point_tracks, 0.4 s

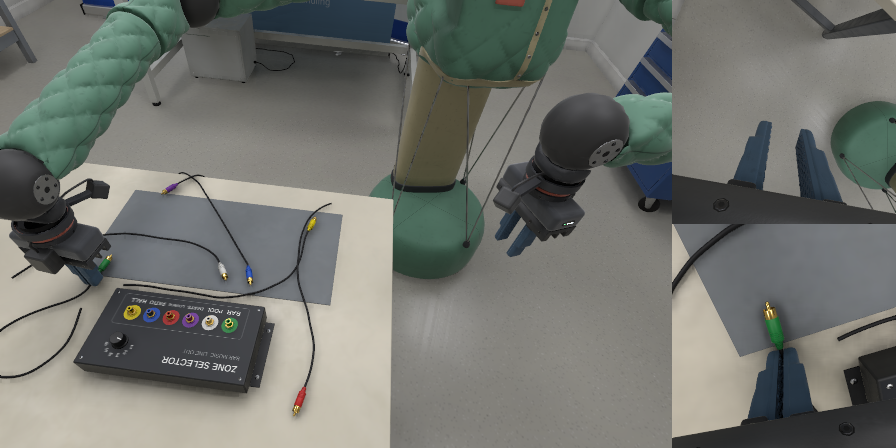R -409 88 611, -5 65 75, 97 20 -10, 2. L 280 28 590, -5 65 75, -29 -73 62, 24. Camera 556, 5 -65 -75
0: (52.1, 229.8, 0.520)
1: (84.0, 274.4, 0.612)
2: (96.1, 277.2, 0.610)
10: (544.8, 185.8, 0.499)
11: (500.9, 230.0, 0.603)
12: (516.7, 250.8, 0.576)

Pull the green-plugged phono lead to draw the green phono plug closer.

0: (35.1, 209.6, 0.489)
1: (72.0, 259.9, 0.580)
2: (83.6, 262.6, 0.578)
10: (545.0, 185.7, 0.499)
11: (501.0, 230.0, 0.603)
12: (516.8, 250.8, 0.576)
